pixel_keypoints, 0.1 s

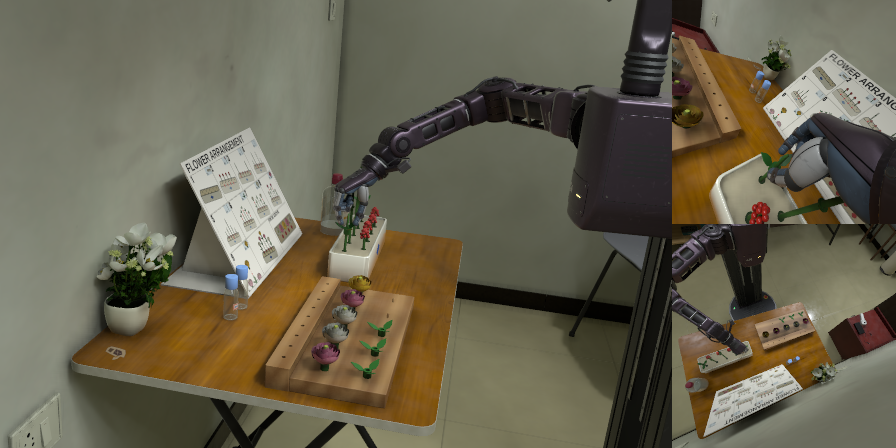R 27 -8 1572, -9 98 16, -95 -4 -32, 11, tips 13 23 105, 13 56 105, 5 37 62, -9 34 55, -18 33 50. Base. Camera 616, 7 -95 -31

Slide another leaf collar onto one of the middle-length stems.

R519386489521471490505469489t500500500i500499500m500500500r500500500l500500500 B500500500
